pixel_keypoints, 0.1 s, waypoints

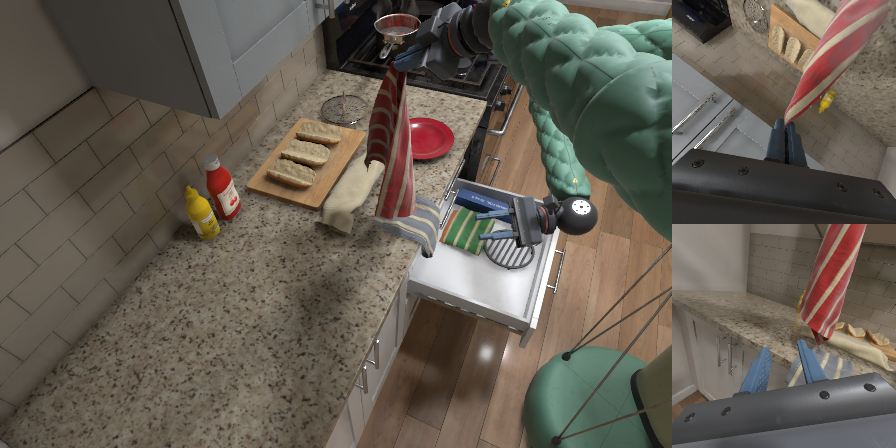R 344 7 1021, -99 12 12, -9 -96 25, 37. L 119 -290 779, -56 0 83, -30 93 -20, 2. Base. Camera 1366, -8 -64 -76

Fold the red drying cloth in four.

R697495500646522500642487500 L618222497564262498566250497 B500500500
